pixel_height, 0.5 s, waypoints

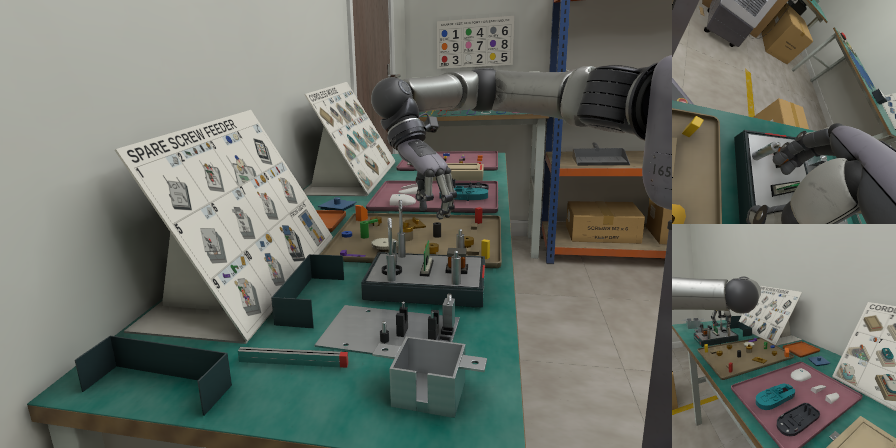R 146 263 886, 0 100 0, 47 0 -88, 41, tips 12 12 105, 20 66 105, 6 66 106, -9 34 55. Base. Camera 369, -2 30 95, 100 6 0

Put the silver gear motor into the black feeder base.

R417208085500572500499t500500500i500500500m500500500r500500499 B500500500
